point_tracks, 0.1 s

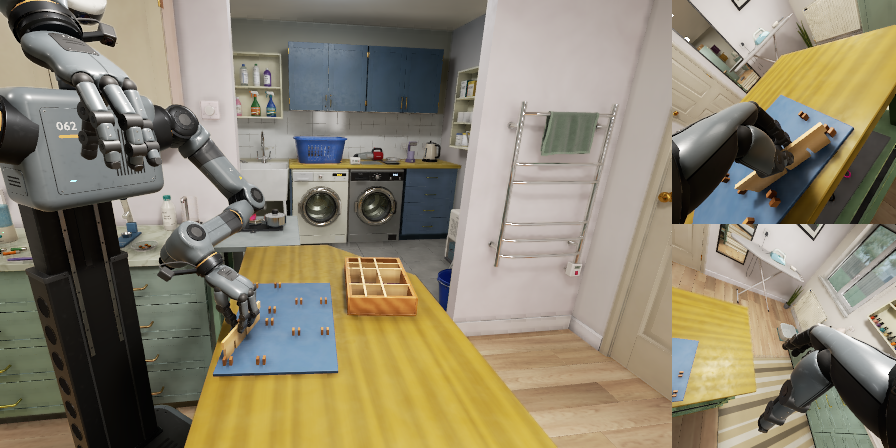R -273 -88 415, -2 95 30, 87 16 -46, 96, tips 17 -13 122, 29 106 123, 6 107 125, -18 107 121. L -219 228 762, 7 96 27, -96 0 27, 0, tips 16 -38 123, 24 -54 125, 6 -54 124, -13 -40 61. Base. Camera 1363, 2 -95 -30
0: (94.7, 43.3, 0.379)
1: (88.3, 148.9, 0.442)
2: (142.0, 154.9, 0.388)
3: (0.017, -0.013, 0.122)
4: (0.029, 0.106, 0.123)
5: (0.006, 0.107, 0.125)
6: (-0.018, 0.107, 0.121)
10: (229.7, 275.0, 0.729)
11: (234.1, 323.3, 0.765)
12: (242.0, 324.0, 0.760)
13: (0.016, -0.038, 0.123)
14: (0.024, -0.054, 0.125)
15: (0.006, -0.054, 0.124)
16: (-0.013, -0.040, 0.061)
base: (0.000, 0.000, 0.000)

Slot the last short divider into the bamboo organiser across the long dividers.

0: (94.8, 43.3, 0.379)
1: (88.4, 148.9, 0.442)
2: (142.1, 154.9, 0.388)
10: (229.6, 273.4, 0.728)
11: (234.0, 321.8, 0.764)
12: (241.9, 322.6, 0.758)
13: (0.021, -0.065, 0.110)
14: (0.023, -0.037, 0.118)
15: (0.006, -0.042, 0.117)
16: (-0.013, -0.040, 0.059)
